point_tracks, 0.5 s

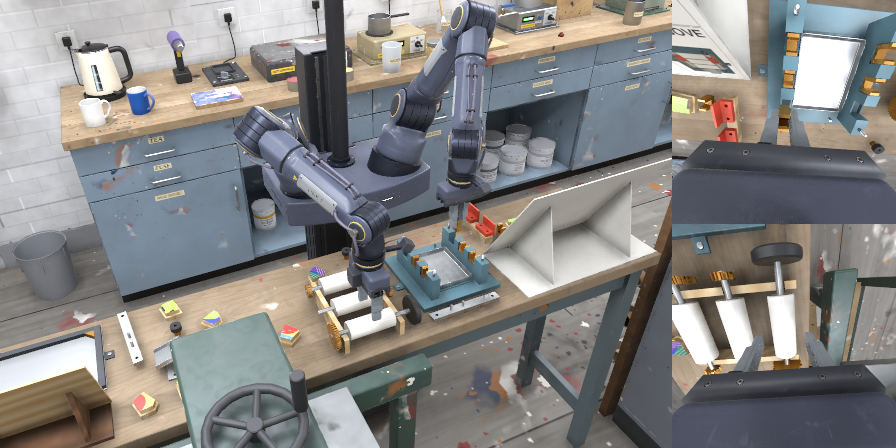R 74 180 1257, 4 82 57, 38 52 -77, 59. L 317 -6 1476, 5 82 57, -92 25 -28, 14. Base. Camera 964, -5 -82 -57
0: (367.9, 262.0, 1.188)
1: (361.0, 293.2, 1.287)
2: (376.4, 315.6, 1.226)
10: (460.1, 181.0, 1.407)
11: (450.8, 222.3, 1.471)
12: (462.2, 218.9, 1.481)
base: (0.000, 0.000, 0.000)

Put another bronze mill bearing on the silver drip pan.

0: (368.4, 261.8, 1.188)
1: (361.4, 293.0, 1.287)
2: (376.8, 315.4, 1.226)
10: (458.9, 182.2, 1.407)
11: (451.9, 222.9, 1.473)
12: (458.7, 220.9, 1.478)
